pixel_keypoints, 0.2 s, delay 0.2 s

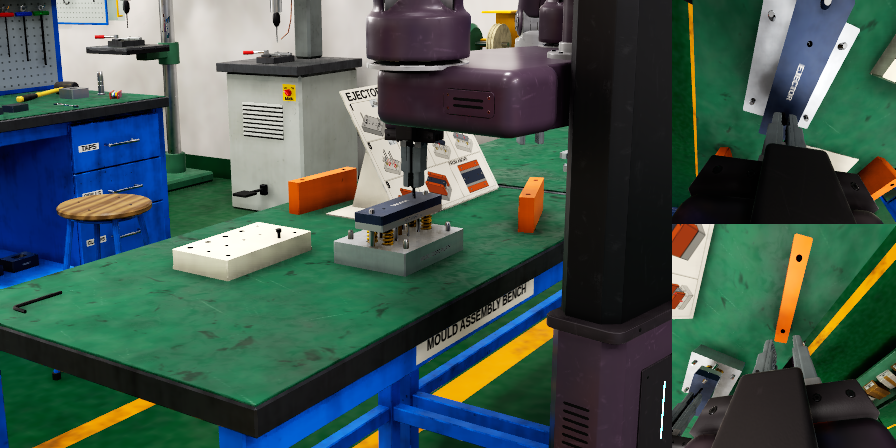R 380 -170 1893, 1 97 25, 100 -3 8, 26. L 141 -80 1751, 2 97 24, -88 -10 46, 9. Base. Camera 487, -2 -97 -25

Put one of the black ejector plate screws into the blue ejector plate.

R694278500 L577347502571445501582446503 B500500500
